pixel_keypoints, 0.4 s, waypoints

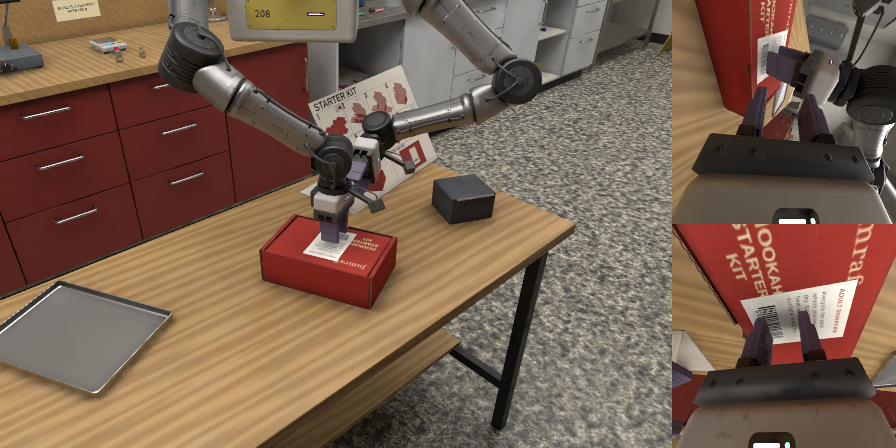R -3 15 1177, 0 85 52, -40 48 -78, 34. L 41 -88 1236, -36 77 -52, -15 -60 -79, 40. Base. Camera 740, 0 -85 -53

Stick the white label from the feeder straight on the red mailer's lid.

R499440509 L535384500516426500519453500 B500500500
